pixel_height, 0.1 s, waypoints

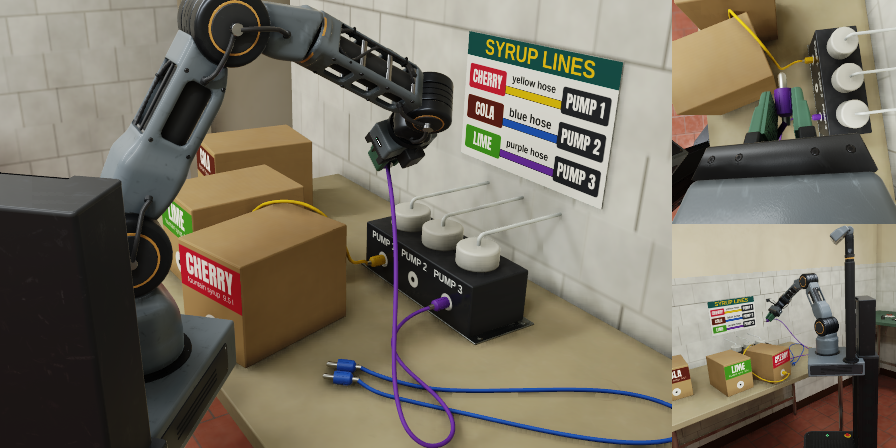R 84 392 1226, -30 66 69, 85 -14 50, 20. Base. Camera 751, 0 39 92, 100 0 0

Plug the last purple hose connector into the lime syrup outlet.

R372136394503509499480 B500500500
